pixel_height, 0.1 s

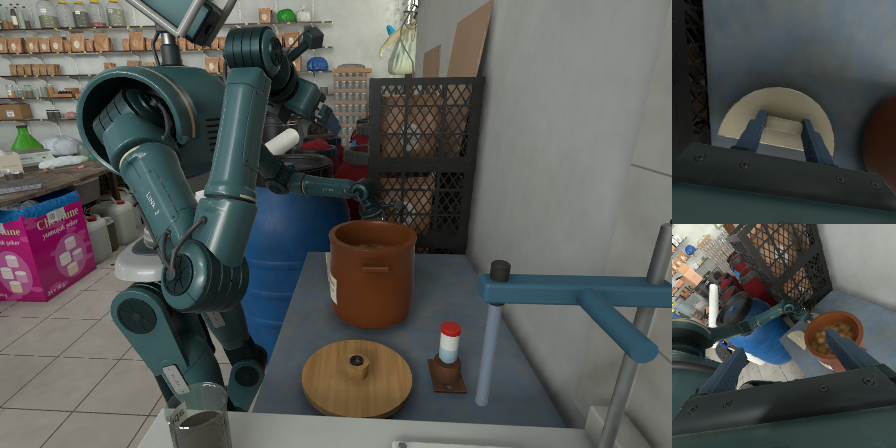R -52 52 738, 27 46 85, 83 33 -45, 110. L 149 487 1101, 34 93 -10, -29 0 -96, 48. Base. Camera 542, 0 33 94, 100 1 0

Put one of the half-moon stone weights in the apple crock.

R307116490 L386237105499499500490 B500500500
